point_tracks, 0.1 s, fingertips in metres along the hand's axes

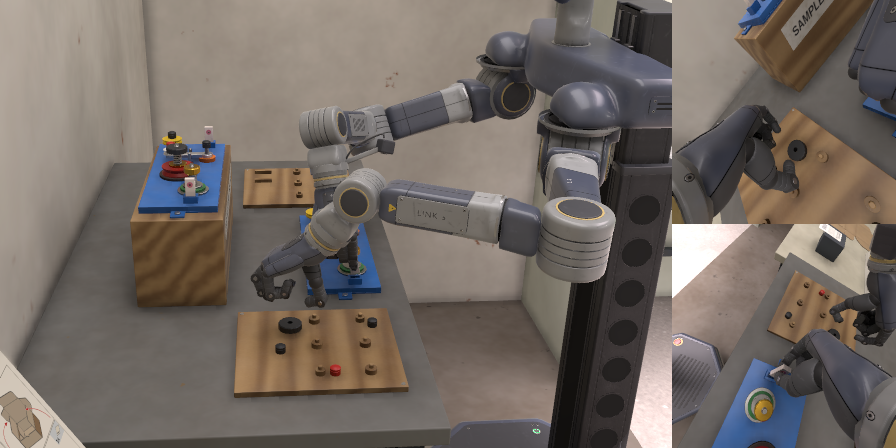R 29 64 1461, 17 78 61, 1 61 -79, 0, tips 15 38 124, 16 55 125, 6 45 63, -10 43 56, -22 41 51. L -73 129 1321, -2 92 40, 96 12 -24, 30, tips 16 -15 107, 16 -78 108, 6 -43 74, -10 -40 66, -22 -39 59. Base. Camera 693, 2 -92 -40
0: (340.4, 205.5, 1.388)
1: (351.7, 256.0, 1.469)
2: (352.0, 263.5, 1.453)
3 thumb: (0.015, 0.038, 0.124)
4 index: (0.016, 0.055, 0.125)
5 middle: (0.006, 0.045, 0.063)
6 ring: (-0.010, 0.043, 0.056)
7 little: (-0.022, 0.041, 0.051)
10: (288.4, 235.6, 1.273)
11: (304.2, 307.1, 1.315)
12: (273.8, 302.5, 1.327)
13 thumb: (0.016, -0.015, 0.107)
14 index: (0.016, -0.078, 0.108)
15 middle: (0.006, -0.043, 0.074)
16 ring: (-0.010, -0.040, 0.066)
17 little: (-0.022, -0.039, 0.059)
base: (0.000, 0.000, 0.000)

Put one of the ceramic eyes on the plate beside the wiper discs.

0: (340.3, 205.3, 1.390)
1: (351.6, 255.8, 1.470)
2: (351.9, 263.2, 1.455)
3 thumb: (0.017, 0.052, 0.119)
4 index: (0.018, 0.042, 0.120)
5 middle: (0.006, 0.045, 0.062)
6 ring: (-0.010, 0.044, 0.055)
7 little: (-0.021, 0.041, 0.052)
10: (288.6, 235.0, 1.274)
11: (304.5, 306.4, 1.316)
12: (273.9, 301.8, 1.329)
13 thumb: (0.016, -0.015, 0.108)
17 little: (-0.021, -0.039, 0.059)
